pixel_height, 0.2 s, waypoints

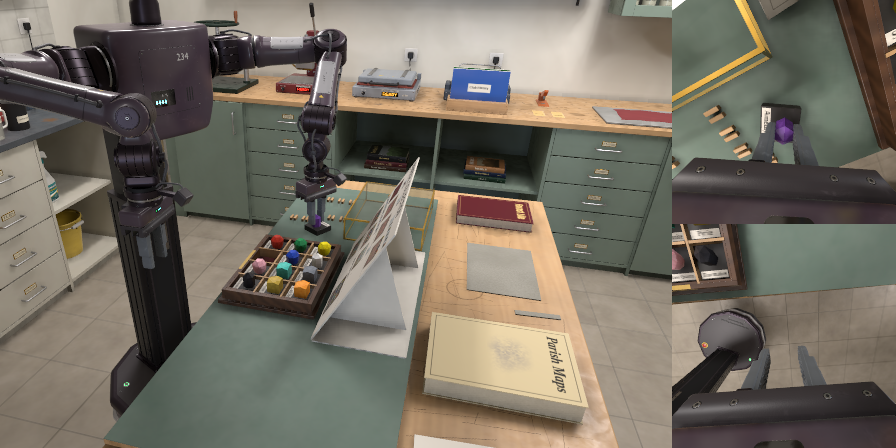R -351 513 857, 0 100 0, -23 0 -97, 36. L -43 622 1264, 0 100 0, -73 0 -68, 22. Base. Camera 673, 1 45 89, 100 -2 0

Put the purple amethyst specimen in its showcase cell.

R154255160 L315216056500500500478 B500500500
